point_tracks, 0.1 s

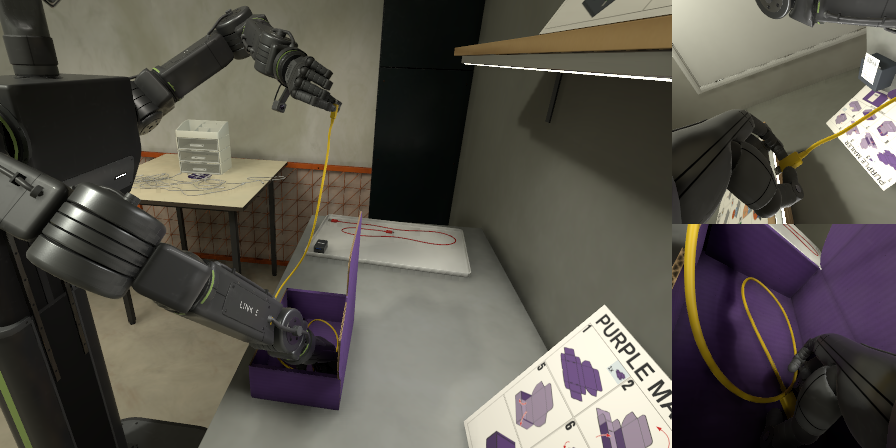R -43 294 740, -3 92 40, 69 -27 68, 28, tips 13 11 91, 13 68 91, 5 36 62, -8 34 55, -18 33 50. L 5 -179 594, 85 52 -12, 29 -27 92, 4, tips 16 -27 90, 16 -48 91, 5 -38 53, -8 -36 47, -19 -35 42. Base. Camera 1392, 3 -91 -40
0: (313.5, 325.0, 0.692)
1: (303.6, 382.1, 0.723)
2: (321.7, 368.6, 0.756)
3: (0.013, 0.011, 0.091)
4: (0.013, 0.068, 0.091)
5: (0.005, 0.036, 0.062)
6: (-0.008, 0.034, 0.055)
7: (-0.018, 0.033, 0.050)
10: (274.2, 71.3, 0.608)
11: (340.3, 107.9, 0.605)
12: (335.9, 107.9, 0.583)
13: (0.016, -0.027, 0.090)
14: (0.016, -0.048, 0.091)
15: (0.005, -0.038, 0.053)
16: (-0.008, -0.036, 0.047)
17: (-0.019, -0.035, 0.042)
base: (0.000, 0.000, 0.000)

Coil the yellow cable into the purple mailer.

0: (311.2, 304.7, 0.676)
1: (301.1, 364.0, 0.707)
2: (319.8, 351.1, 0.740)
3: (0.013, 0.012, 0.091)
6: (-0.008, 0.034, 0.056)
10: (274.1, 71.5, 0.608)
11: (339.9, 108.0, 0.603)
12: (336.2, 108.0, 0.585)
13: (0.017, -0.032, 0.088)
14: (0.016, -0.043, 0.088)
17: (-0.018, -0.035, 0.043)
